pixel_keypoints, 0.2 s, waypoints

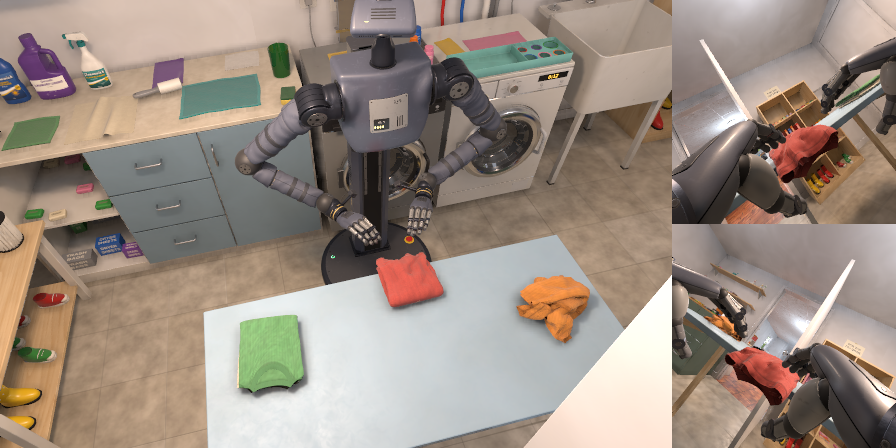R 121 56 1576, 57 82 3, 33 -20 -92, 80, tips 15 0 124, 21 94 126, 4 94 126, -13 95 122, -27 95 107. L 264 26 1590, -19 98 -5, 20 8 98, 81, tips 15 1 125, 21 -95 126, 4 -95 126, -13 -95 122, -28 -96 106. Base. Camera 1237, -6 -66 -75

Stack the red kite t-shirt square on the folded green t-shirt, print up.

R514485511530533502540519495t500494500i500506500m500507500r500506500l500504498 L580464511575519501575508495t500506500i500494500m500494500r500495500l500496498 B500500500
